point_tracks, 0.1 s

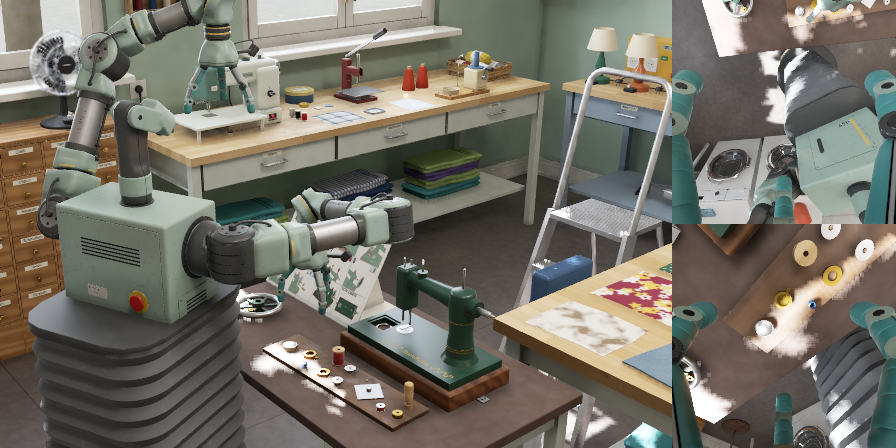R -65 183 2207, -1 94 35, -56 28 -78, 124, tips 0 -70 147, 61 35 147, -61 35 147. L -266 -277 2051, 0 93 36, 89 17 -43, 142, tips 0 82 147, 71 -41 147, -71 -41 147. Base. Camera 1150, 0 -93 -36
0: (308.8, 251.9, 2.165)
1: (325.3, 286.9, 2.263)
2: (291.4, 307.1, 2.150)
3: (0.000, -0.070, 0.147)
4: (0.061, 0.035, 0.147)
5: (-0.061, 0.035, 0.147)
10: (217.3, 50.6, 2.008)
11: (249.5, 106.7, 2.016)
12: (190.9, 99.0, 2.086)
13: (0.000, 0.082, 0.147)
14: (0.071, -0.041, 0.147)
15: (-0.071, -0.041, 0.147)
base: (0.000, 0.000, 0.000)

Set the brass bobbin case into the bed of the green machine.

0: (310.1, 274.3, 2.189)
1: (323.8, 310.0, 2.279)
2: (293.8, 327.6, 2.177)
3: (0.000, -0.064, 0.147)
4: (0.052, 0.030, 0.147)
5: (-0.052, 0.030, 0.147)
10: (217.4, 50.6, 2.008)
11: (249.5, 106.7, 2.017)
12: (191.0, 98.9, 2.086)
